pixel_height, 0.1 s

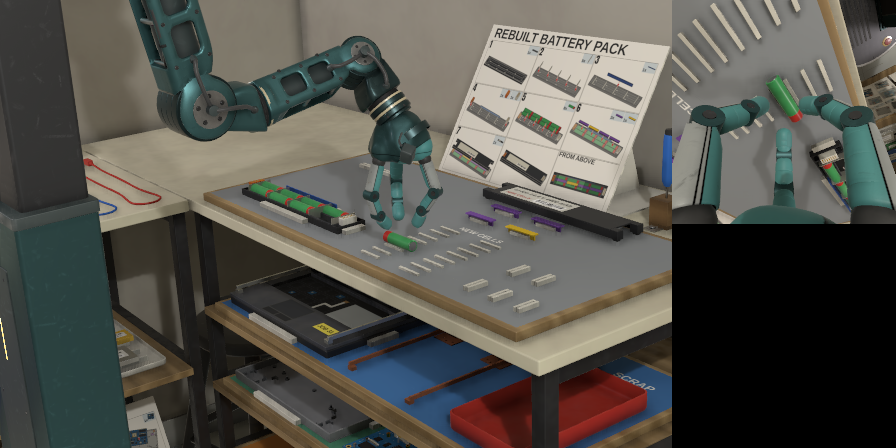R 65 529 1596, -4 100 -2, -90 -2 44, 36, tips 0 -26 153, 23 13 153, -22 13 152. Base. Camera 594, -2 32 95, 100 6 0

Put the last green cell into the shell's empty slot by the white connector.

R400216063500500499501t500499500i500500500m500500500 B500500500
